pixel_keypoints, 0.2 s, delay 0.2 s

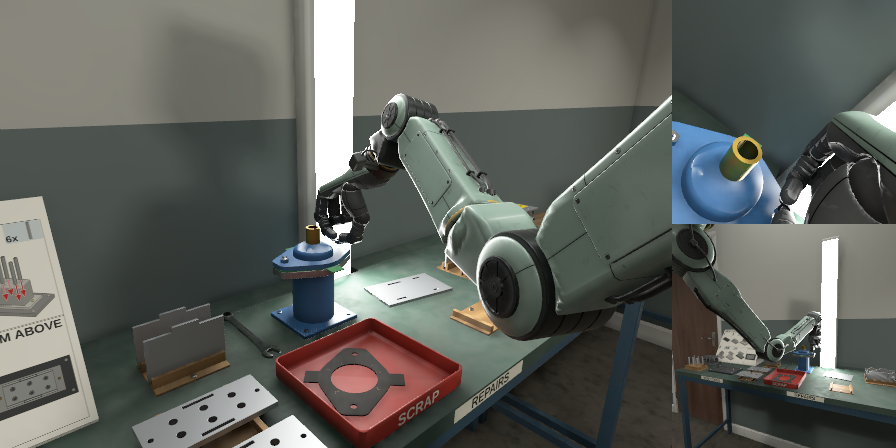R 6 34 808, -5 95 29, -67 -25 70, 0, tips 22 42 128, 24 69 131, 8 54 76, -13 51 67. Base. Camera 396, 0 -96 -28

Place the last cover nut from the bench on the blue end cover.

R505433501507531498497524503t500497500i500502500m500499501r500500500 B500500500
